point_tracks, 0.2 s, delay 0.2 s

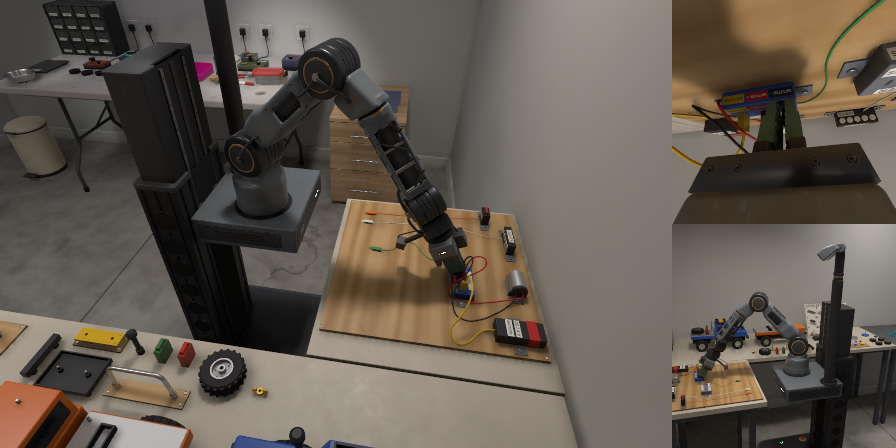R 282 96 938, 49 73 47, 18 -62 77, 7. Base. Camera 707, -1 -78 -63
0: (435.6, 226.9, 0.881)
1: (454.8, 267.9, 0.927)
2: (454.2, 259.8, 0.948)
base: (0.000, 0.000, 0.000)

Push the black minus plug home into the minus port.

0: (436.5, 226.4, 0.880)
1: (454.4, 266.7, 0.930)
2: (454.0, 260.8, 0.945)
base: (0.000, 0.000, -0.001)
